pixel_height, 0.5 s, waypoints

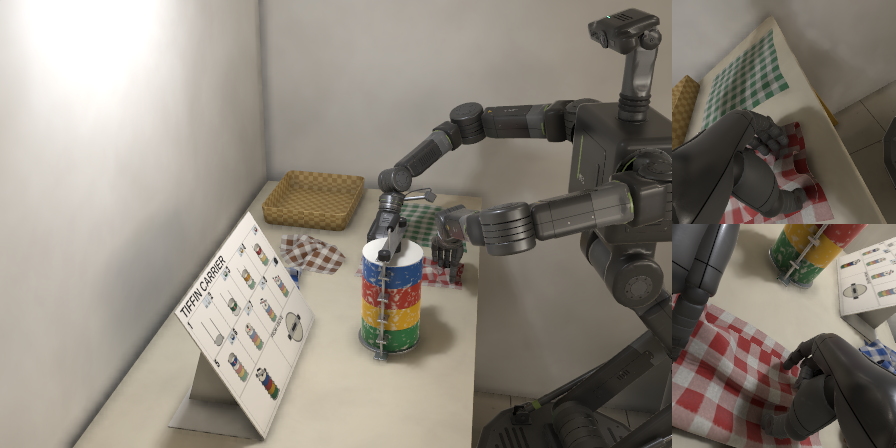R 139 939 1672, 0 100 -1, -30 0 -95, 40, tips 15 9 124, 15 85 125, 7 43 74, -10 41 65, -21 39 59. L 300 939 1630, 0 100 1, -10 1 -100, 57, tips 15 -11 124, 21 -83 125, 4 -83 125, -12 -84 122, -28 -86 109. Base. Camera 954, 0 44 90, 100 0 0

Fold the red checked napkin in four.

R388263013500500500542t501470495i501524497m500500499r500500499l501500499 L451272012500500500539t501532494i501477499m499463497r500478500l500482493 B500500500
